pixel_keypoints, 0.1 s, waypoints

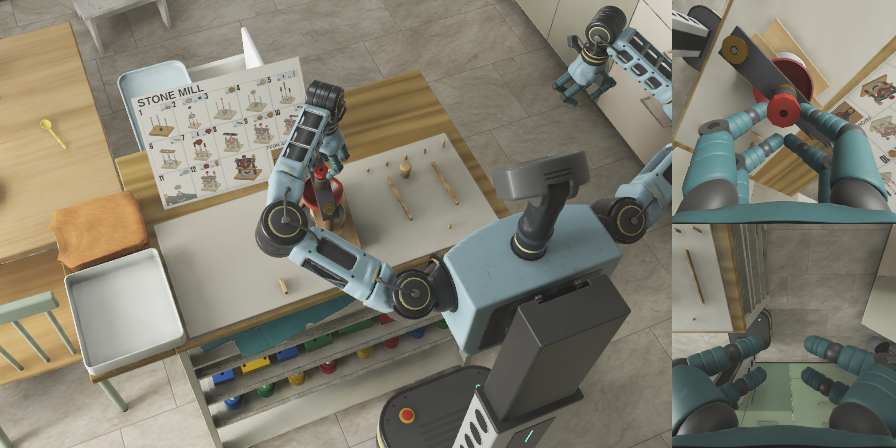R 564 -291 1816, -1 55 83, 92 -32 22, 34, tips 19 -25 109, 19 25 110, -19 25 109, -19 -26 110. L -25 -136 1792, -1 55 83, -86 -43 28, 26, tips 18 20 130, 19 -22 131, -19 -7 126, -19 7 126. Base. Camera 1649, 1 -55 -83

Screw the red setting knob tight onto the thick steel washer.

R753257500729317500749308500t500499500i500500500m500500500r500500500 L491365499489409499495423498t500489497i500517494m500502499r500498499 B500499500
